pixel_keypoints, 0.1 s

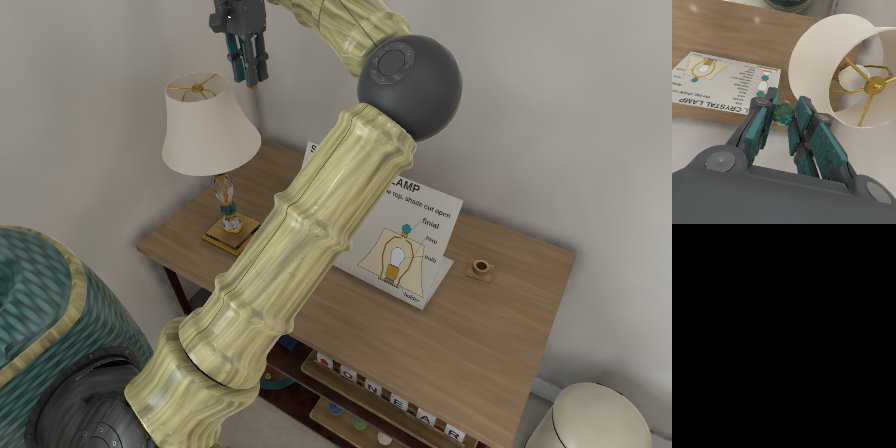R -171 -305 940, 3 71 71, -77 -44 47, 23. Base. Camera 943, -3 -70 -71

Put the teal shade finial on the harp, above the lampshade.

R379161501398256504385250499 B500500500
